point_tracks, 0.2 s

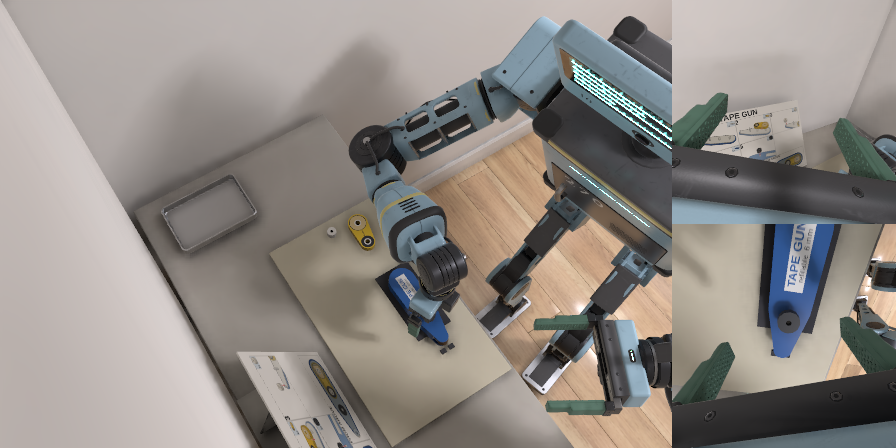R 191 171 1423, 2 46 89, 59 -72 36, 110. L 297 196 979, -100 3 8, 2 -83 55, 110. Base. Camera 1444, -2 -46 -89
0: (435.4, 285.0, 1.316)
1: (411.3, 332.3, 1.399)
2: (446.1, 283.4, 1.446)
10: (636.5, 361.7, 0.970)
11: (541.3, 320.6, 1.015)
12: (555.2, 408.6, 0.944)
base: (0.000, 0.000, 0.000)

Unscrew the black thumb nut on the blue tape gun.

0: (434.8, 287.5, 1.333)
1: (414.9, 325.9, 1.425)
2: (442.0, 292.9, 1.456)
10: (636.6, 362.0, 0.970)
11: (541.3, 320.8, 1.015)
12: (555.3, 408.9, 0.943)
